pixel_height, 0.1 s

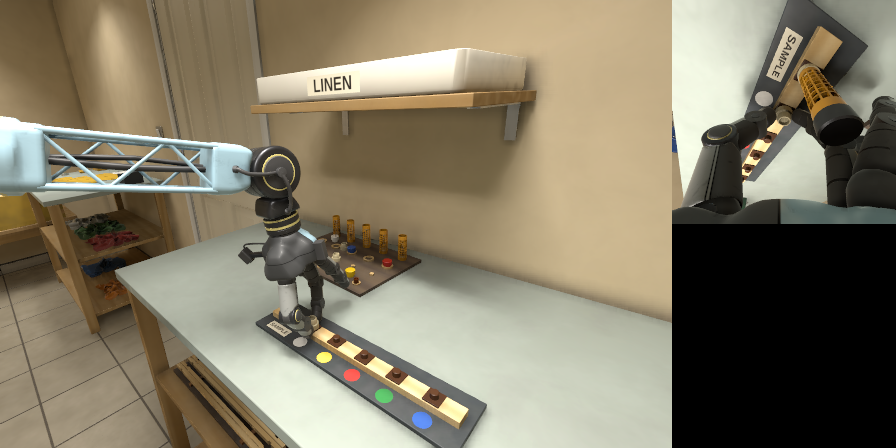R -65 371 537, 18 98 -2, 33 -4 94, 20, tips 0 -23 177, 30 116 164, 0 21 179, -30 116 164. Camera 416, -2 33 94, 100 5 0

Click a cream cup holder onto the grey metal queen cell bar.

R310317045500500500485t500502499i500499500m500496499r500500500
